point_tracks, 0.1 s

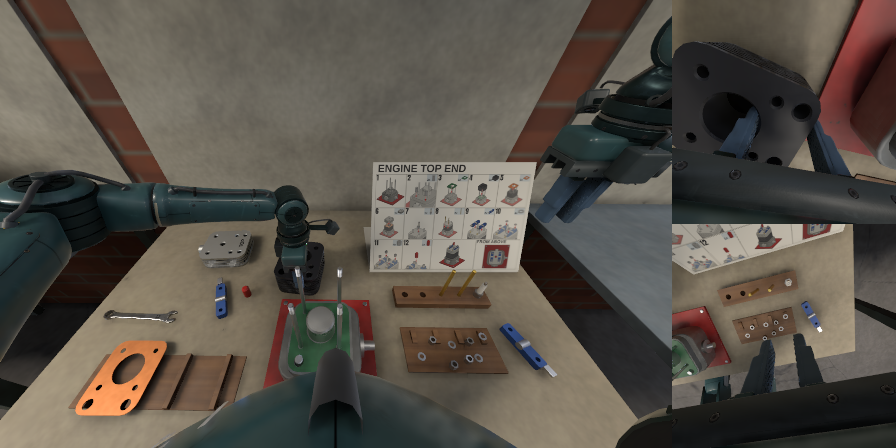R 332 -17 336, 0 75 67, 100 1 -1, 23. L -90 123 564, -1 77 64, 5 64 -76, 53. Base. Head 0 41. Camera 525, 0 -75 -66
0: (625.0, 130.3, 0.256)
1: (541.8, 211.8, 0.336)
2: (570.4, 212.1, 0.336)
10: (294.0, 237.6, 0.487)
11: (298.3, 284.4, 0.536)
12: (300.3, 260.8, 0.592)
base: (0.000, 0.000, 0.000)
head: (-0.001, 0.719)

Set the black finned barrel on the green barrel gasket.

0: (625.0, 130.2, 0.256)
1: (541.7, 211.8, 0.336)
2: (570.4, 212.1, 0.336)
10: (293.8, 237.7, 0.488)
11: (298.0, 283.0, 0.540)
12: (299.6, 263.3, 0.588)
